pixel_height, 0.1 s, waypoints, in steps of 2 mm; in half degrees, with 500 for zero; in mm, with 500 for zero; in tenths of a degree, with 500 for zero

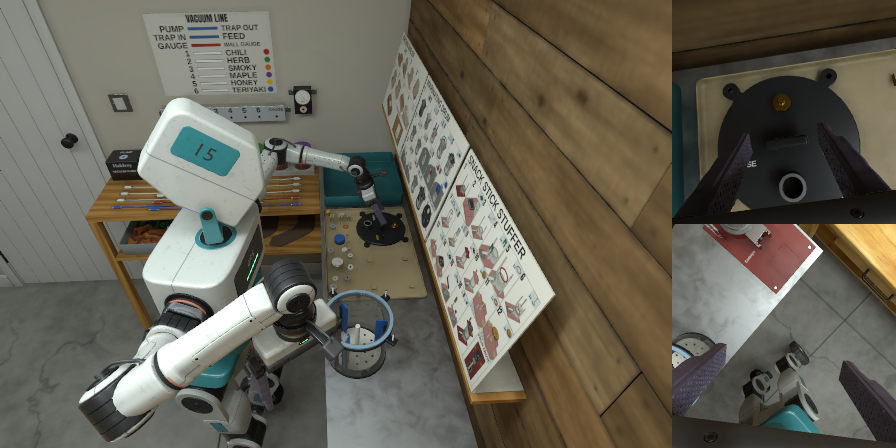R -67 702 378, 0 100 0, -81 0 -58, 128. L 177 1065 1279, 42 91 2, 5 0 -100, 74. Base. Camera 1997, 0 66 75, 100 1 0

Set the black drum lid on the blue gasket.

R301378647501499500500 L381214467500498500500 B500500500
